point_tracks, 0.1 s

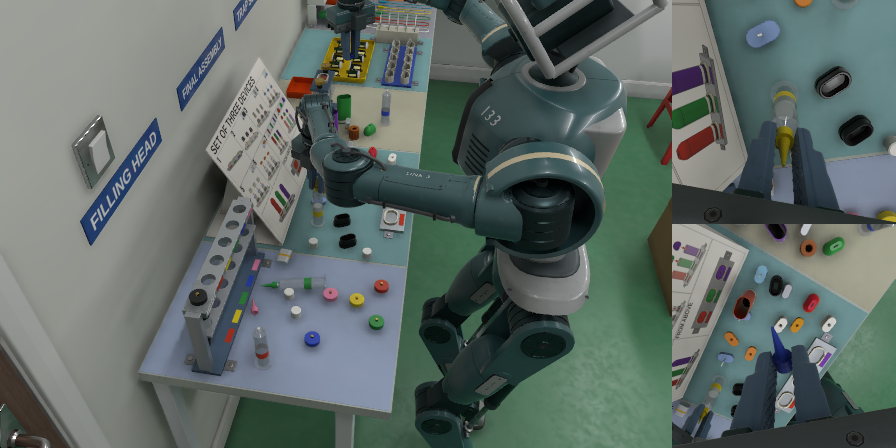R 35 -421 1428, 1 73 69, 84 -38 39, 14. L -44 -91 1365, -1 73 68, 84 37 -38, 14. Base. Camera 991, 0 -73 -69
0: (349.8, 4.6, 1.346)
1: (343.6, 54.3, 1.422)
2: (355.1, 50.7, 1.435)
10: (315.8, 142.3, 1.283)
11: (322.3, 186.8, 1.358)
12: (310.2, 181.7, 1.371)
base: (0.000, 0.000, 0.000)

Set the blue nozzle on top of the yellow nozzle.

0: (349.2, 4.6, 1.346)
1: (343.9, 54.1, 1.423)
2: (353.9, 50.9, 1.434)
10: (315.8, 143.5, 1.284)
11: (319.9, 188.5, 1.358)
12: (312.6, 182.0, 1.375)
